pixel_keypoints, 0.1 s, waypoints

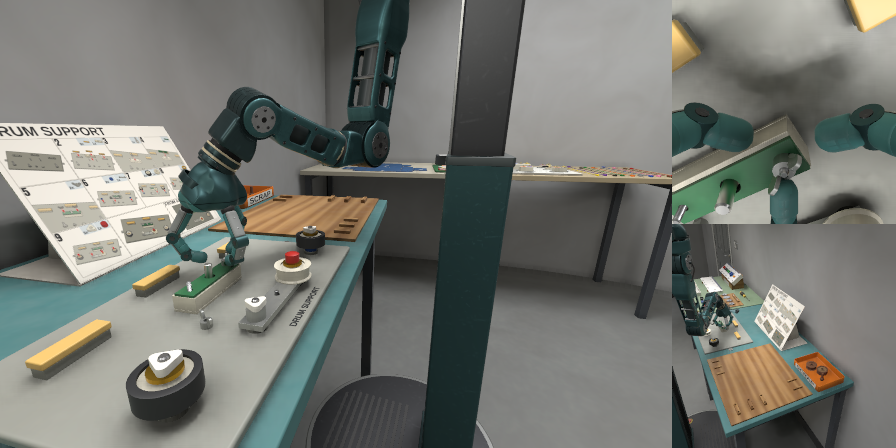R -190 60 528, 1 96 28, 96 -9 27, 42, tips 0 -29 137, 25 15 136, -26 15 136. Base. Camera 234, -1 -96 -28

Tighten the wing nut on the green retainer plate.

R375449454366564457403557455t500500500i500500501m501500500 B500500500
